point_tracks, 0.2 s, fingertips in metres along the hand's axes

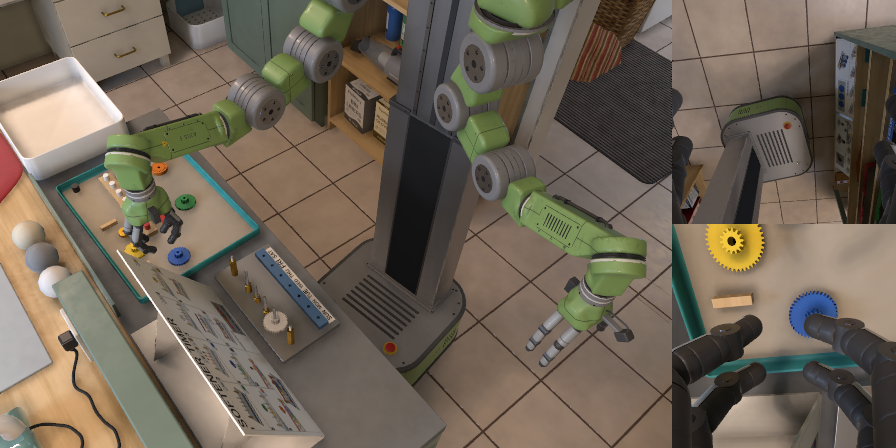R -389 31 1309, -2 63 77, 80 -46 39, 26, tips 18 -21 147, 18 21 146, -18 21 147, -18 -21 146. L 441 213 1146, -2 63 77, -86 38 -34, 126, tips 18 74 147, 18 -74 147, -18 -74 147, -18 74 147. Base. Camera 1135, 2 -63 -77
0: (144.1, 200.8, 1.216)
1: (147.1, 242.2, 1.300)
2: (166.5, 232.4, 1.318)
3 thumb: (0.018, -0.021, 0.147)
4 index: (0.018, 0.021, 0.146)
5 middle: (-0.018, 0.021, 0.147)
6 ring: (-0.018, -0.021, 0.146)
10: (588.2, 301.3, 1.053)
11: (537.5, 351.9, 1.121)
12: (593.5, 318.0, 1.171)
13 thumb: (0.018, 0.074, 0.147)
14 index: (0.018, -0.074, 0.147)
15 middle: (-0.018, -0.074, 0.147)
16 ring: (-0.018, 0.074, 0.147)
base: (0.000, 0.000, 0.000)

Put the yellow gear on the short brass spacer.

0: (125.8, 203.4, 1.241)
1: (129.5, 243.8, 1.325)
2: (148.6, 234.3, 1.343)
10: (588.1, 301.3, 1.053)
11: (537.5, 351.9, 1.121)
12: (593.5, 318.0, 1.171)
